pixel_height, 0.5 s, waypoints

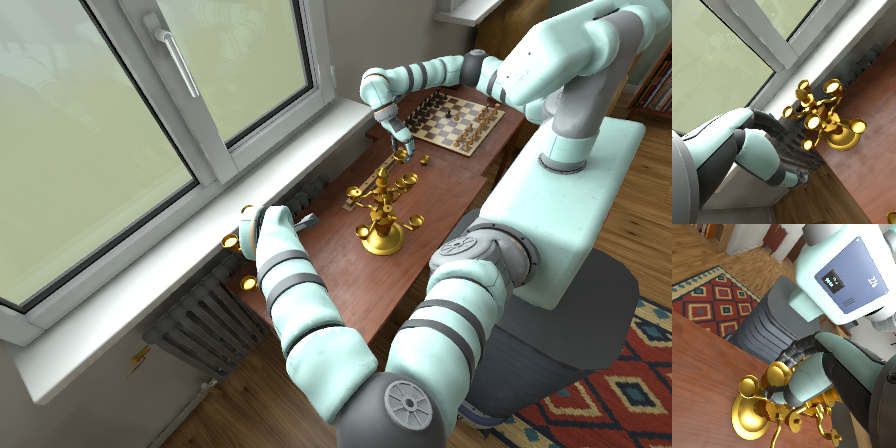R 122 635 736, 2 100 -1, 57 -2 -82, 31, tips 12 17 104, 20 60 105, 6 61 105. L -204 536 344, 0 100 0, 76 0 -65, 53, tips 13 -6 104, 20 -72 105, 6 -72 105. Base. Camera 909, -9 79 61, 99 11 0

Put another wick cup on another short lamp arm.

R379158287499501501486t500511498i499495499m500494498 L264256373500500500499t500500500i500500500m500500500 B500500500
